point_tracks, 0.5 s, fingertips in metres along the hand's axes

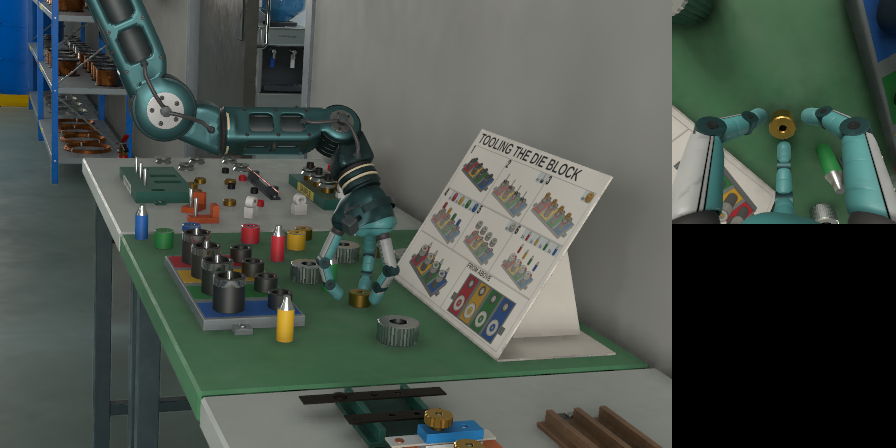R 35 99 1643, -6 97 23, -71 -21 68, 47, tips 0 -32 152, 28 16 152, -27 16 152. Base. Camera 1296, 6 -97 -23
0: (363.9, 211.4, 1.615)
1: (374.5, 294.0, 1.620)
2: (342.7, 283.1, 1.665)
3 thumb: (0.000, -0.032, 0.152)
4 index: (0.028, 0.016, 0.152)
5 middle: (-0.027, 0.016, 0.152)
base: (0.000, 0.000, 0.000)

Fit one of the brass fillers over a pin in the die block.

0: (363.9, 213.5, 1.616)
1: (373.3, 295.6, 1.623)
2: (344.2, 285.6, 1.664)
3 thumb: (0.000, -0.028, 0.152)
4 index: (0.025, 0.014, 0.152)
5 middle: (-0.023, 0.014, 0.152)
